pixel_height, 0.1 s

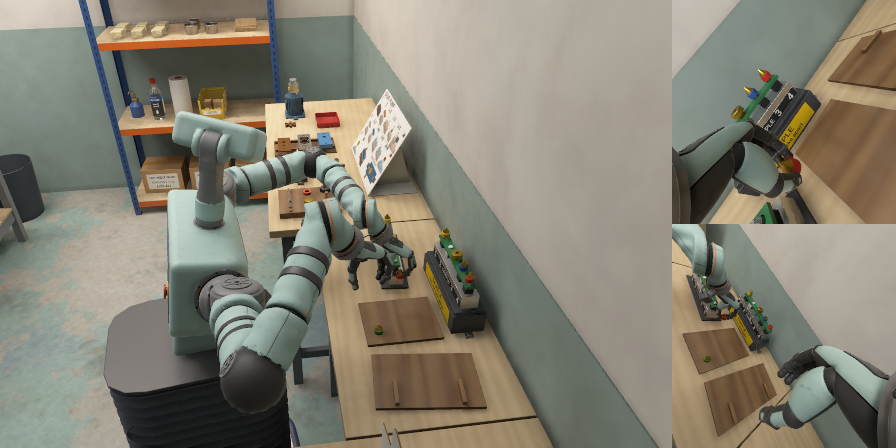R 54 667 802, 0 100 0, 90 0 44, 42, tips 13 12 105, 18 66 105, 3 67 105. L 160 898 1111, 0 100 0, -99 0 10, 17, tips 12 -25 104, 17 -55 105, 3 -54 105. Base. Camera 1002, -1 55 83, 100 1 0

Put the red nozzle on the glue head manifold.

R367280335500500500501t500499500i500500500m500500500 L398263115500461500485t502493498i500506498m500501500 B500500500
